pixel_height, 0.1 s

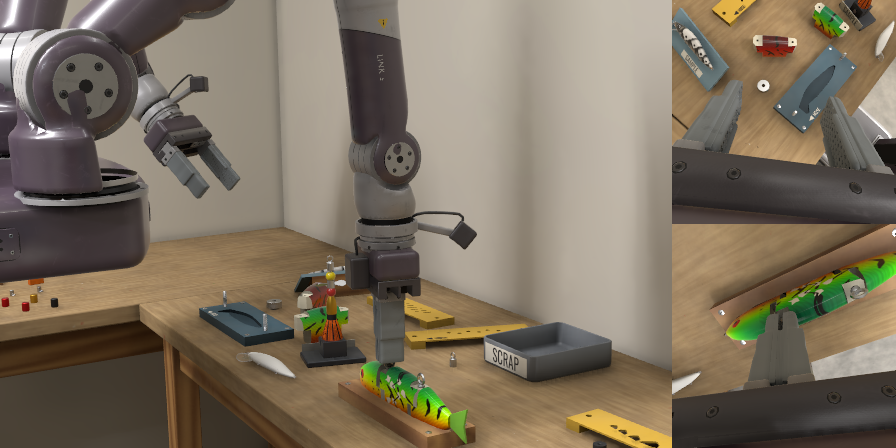R 51 373 1193, 1 100 0, 23 0 -97, 2. L -196 246 1680, 61 71 -35, -50 1 -86, 71. Base. Camera 446, -1 18 98, 100 3 0

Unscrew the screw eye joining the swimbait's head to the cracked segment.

R389350073500501501520 L214182200 B500500500
